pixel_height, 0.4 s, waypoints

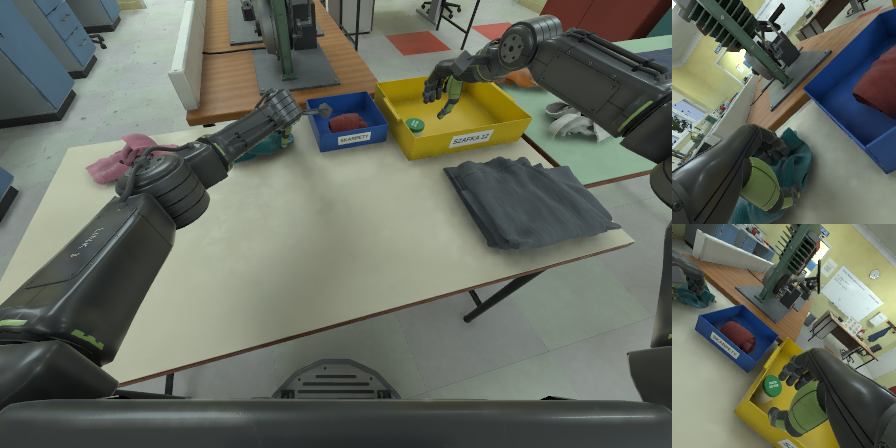R 237 343 595, -8 98 16, -37 -18 91, 40, tips 15 19 124, 21 74 125, 4 75 125, -13 75 122, -27 77 109. L -158 470 658, -18 96 20, 24 25 -94, 45, tips 15 -17 124, 21 -77 126, 4 -77 125, -12 -78 121, -28 -80 109. Base. Head 0 54. Camera 516, 0 81 58, 100 0 0

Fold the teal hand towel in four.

R434105173500500500501t500500500m500500500r500500500l500500500 L282139029497499500501t500500500i500500500m500500500r500500500l500500500 B500500500
